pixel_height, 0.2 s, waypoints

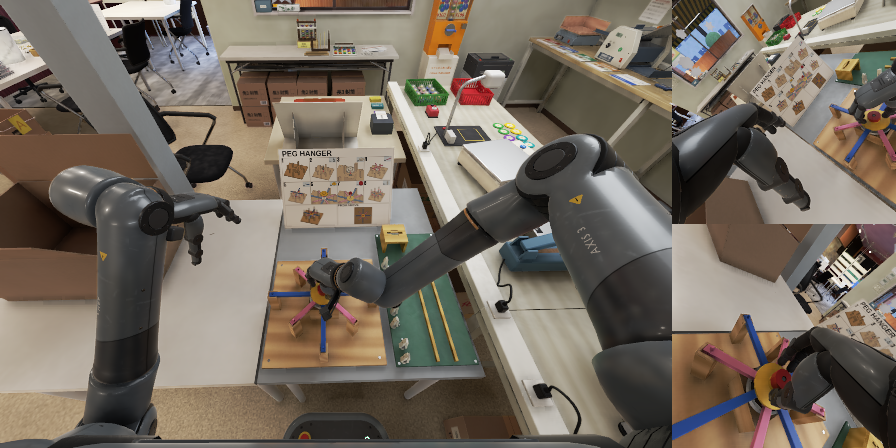R -39 636 325, -3 100 5, -66 -6 75, 37, tips 17 20 123, 26 74 125, 6 73 124, -13 40 67. L -254 416 331, -1 100 -1, -33 -1 -94, 96, tips 17 13 122, 29 -106 123, 6 -107 125, -18 -107 121. Base. Head 0 49. Camera 758, 0 75 66, 100 0 0

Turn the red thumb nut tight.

R321287122499441500501t500500500i500501500m500500500r500500500 L214236342 B500500500
